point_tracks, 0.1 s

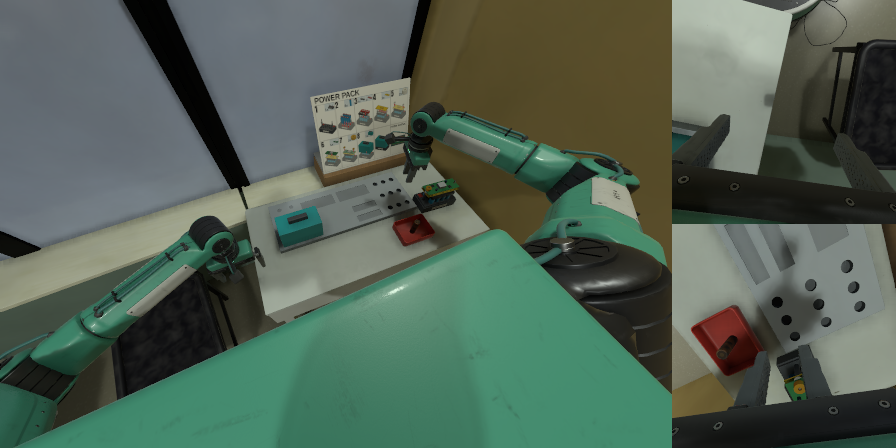R 253 -172 787, 1 55 84, -8 -83 55, 31. L -284 142 685, 0 56 83, -91 34 -23, 110. Base. Camera 1495, 0 -55 -83
0: (417.1, 145.6, 0.687)
1: (408.8, 179.4, 0.773)
2: (405.1, 169.1, 0.801)
10: (226.4, 251.7, 0.586)
11: (220.3, 277.7, 0.671)
12: (263.1, 261.3, 0.700)
base: (0.000, 0.000, 0.000)

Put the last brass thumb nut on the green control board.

0: (396.9, 145.8, 0.678)
1: (392.0, 180.1, 0.764)
2: (386.5, 170.0, 0.791)
10: (226.4, 251.7, 0.585)
11: (220.4, 277.7, 0.670)
12: (263.2, 261.2, 0.700)
